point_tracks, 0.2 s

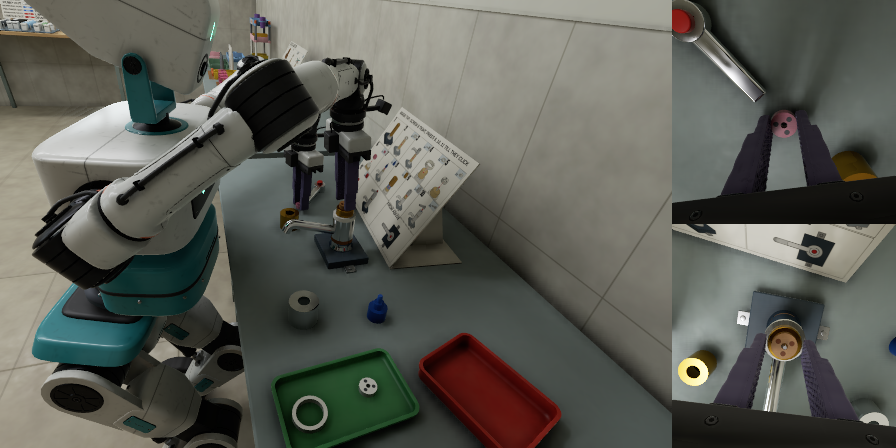R 21 -55 811, -1 83 56, 36 53 -77, 40. L -100 -61 1036, -10 84 53, 57 48 -66, 27. Base. Camera 530, 9 -84 -53
0: (346.0, 147.6, 0.743)
1: (339.7, 192.1, 0.834)
2: (349.8, 204.8, 0.788)
10: (301.8, 162.6, 0.972)
11: (304.1, 205.3, 1.020)
12: (295.7, 198.0, 1.051)
base: (0.000, 0.000, 0.000)

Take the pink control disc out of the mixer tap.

0: (345.7, 150.0, 0.746)
1: (339.5, 194.0, 0.836)
2: (349.5, 206.8, 0.791)
10: (301.3, 164.6, 0.974)
11: (301.3, 205.0, 1.032)
12: (297.7, 201.9, 1.045)
